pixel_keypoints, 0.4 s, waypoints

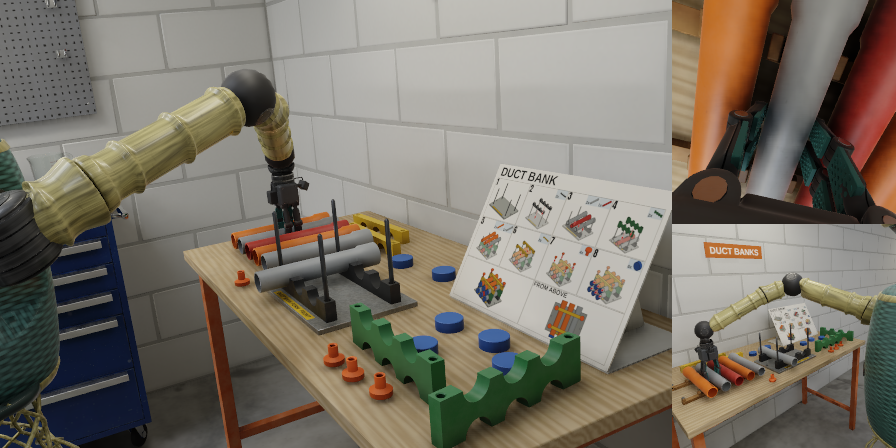R -132 24 1847, 11 96 25, 43 19 -88, 49. Base. Camera 526, -10 -96 -25

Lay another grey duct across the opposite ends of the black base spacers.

R448446499449504496457510501 B500500500
